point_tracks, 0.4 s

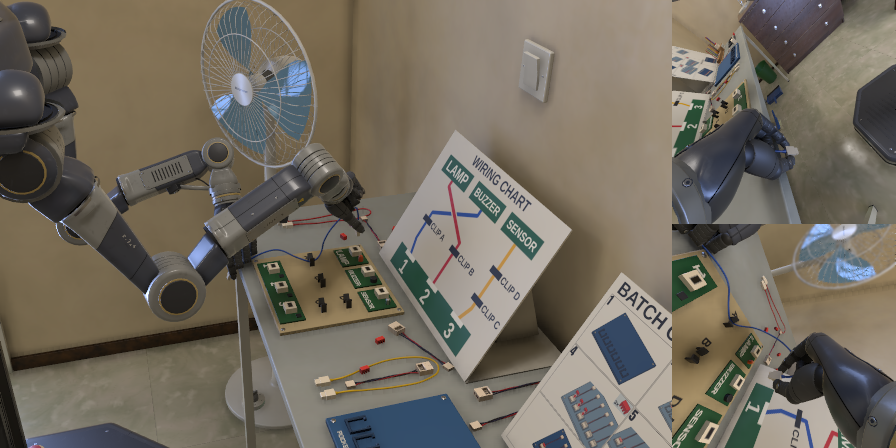R 39 -1 1446, 55 63 54, -29 -46 84, 3, tips 15 33 124, 16 58 126, 6 44 65, -10 42 58, -22 41 53. L -215 95 1550, 5 87 50, -28 -47 84, 4, tips 15 -33 125, 15 -60 126, 7 -43 71, -10 -41 63, -21 -39 57. Base. Camera 814, 1 -88 -48
0: (320.1, 181.0, 1.381)
1: (357.1, 225.2, 1.436)
2: (353.3, 219.7, 1.456)
3: (0.015, 0.033, 0.124)
4: (0.016, 0.058, 0.126)
5: (0.006, 0.044, 0.065)
6: (-0.010, 0.042, 0.058)
7: (-0.022, 0.041, 0.053)
10: (224.0, 218.5, 1.490)
11: (230.1, 265.9, 1.560)
12: (232.0, 271.9, 1.540)
13: (0.015, -0.033, 0.125)
14: (0.015, -0.060, 0.126)
15: (0.007, -0.043, 0.071)
16: (-0.010, -0.041, 0.063)
17: (-0.021, -0.039, 0.057)
base: (0.000, 0.000, 0.000)

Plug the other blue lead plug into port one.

0: (320.1, 181.0, 1.381)
1: (356.8, 224.8, 1.438)
2: (353.5, 220.1, 1.454)
3: (0.016, 0.041, 0.122)
4: (0.017, 0.051, 0.124)
7: (-0.021, 0.041, 0.053)
10: (214.9, 209.2, 1.476)
11: (227.8, 256.6, 1.546)
12: (229.5, 261.6, 1.529)
13: (0.016, -0.039, 0.123)
14: (0.016, -0.052, 0.124)
15: (0.007, -0.043, 0.069)
16: (-0.010, -0.041, 0.061)
17: (-0.021, -0.040, 0.055)
